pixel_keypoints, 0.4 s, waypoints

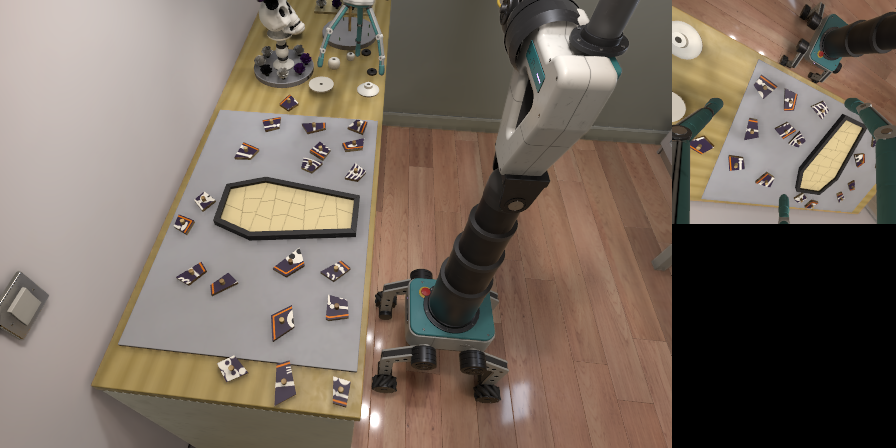R 48 -451 1166, -7 79 61, -17 59 -79, 175, tips 0 -96 200, 83 48 200, -83 48 200. Base. Camera 920, -1 -60 -80

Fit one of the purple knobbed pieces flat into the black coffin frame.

R498245468494317454500319416
